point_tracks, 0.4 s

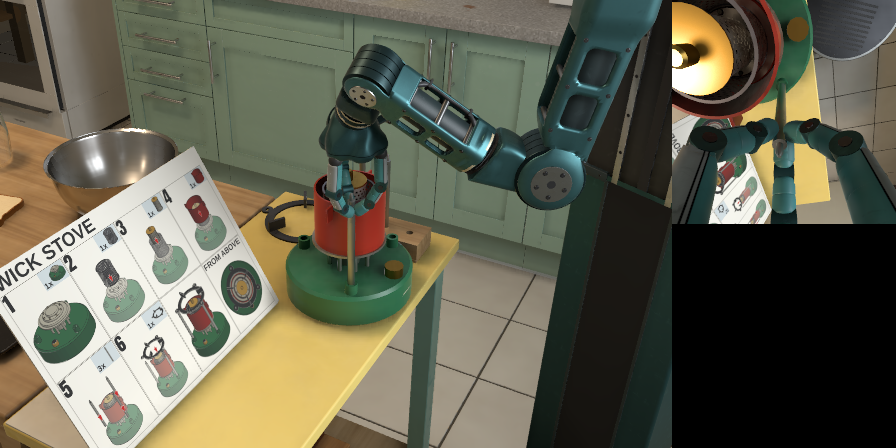R 25 -27 1159, 0 85 53, 33 50 -80, 5, tips 0 -14 152, 7 4 152, -8 5 152. Base. Camera 817, -1 -85 -53
0: (352.5, 132.4, 1.096)
1: (348.9, 200.9, 1.169)
2: (354.7, 208.8, 1.149)
3: (0.000, -0.014, 0.152)
4: (0.007, 0.004, 0.152)
5: (-0.008, 0.005, 0.152)
base: (0.000, 0.000, 0.000)

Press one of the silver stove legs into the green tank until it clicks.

0: (352.3, 133.5, 1.097)
1: (349.1, 202.4, 1.169)
2: (354.3, 209.4, 1.151)
3: (0.000, -0.001, 0.145)
4: (-0.007, -0.006, 0.143)
5: (0.006, -0.006, 0.142)
